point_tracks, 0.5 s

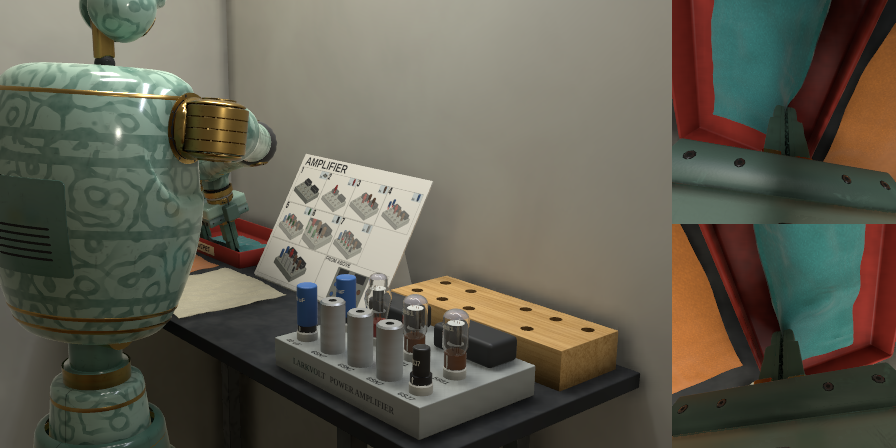R -249 51 2263, 20 90 39, 76 -39 52, 2. L -331 24 2379, 21 90 38, -75 39 -53, 2. Base. Camera 624, 0 -97 -24
0: (219.5, 198.8, 2.217)
1: (228.1, 246.0, 2.257)
2: (235.5, 242.3, 2.269)
10: (191.6, 189.0, 2.334)
11: (200.7, 234.2, 2.373)
12: (207.8, 230.7, 2.384)
base: (0.000, 0.000, 0.000)

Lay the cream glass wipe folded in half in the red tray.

0: (220.1, 195.8, 2.216)
1: (225.4, 244.4, 2.252)
2: (237.9, 238.5, 2.271)
10: (191.9, 186.4, 2.332)
11: (197.9, 233.0, 2.367)
12: (209.9, 227.3, 2.387)
